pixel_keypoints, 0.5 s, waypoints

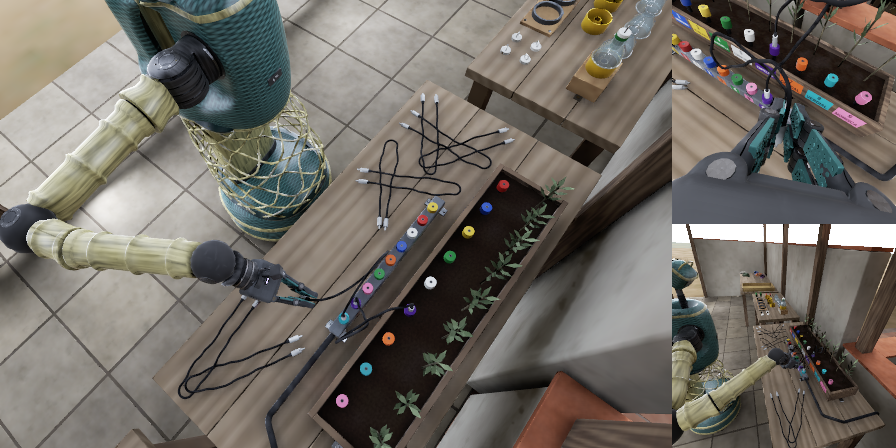R -73 170 939, 75 41 52, -30 91 -28, 11. Camera 1100, -5 -41 -91

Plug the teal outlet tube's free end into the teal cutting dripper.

R438595535485634457480645460
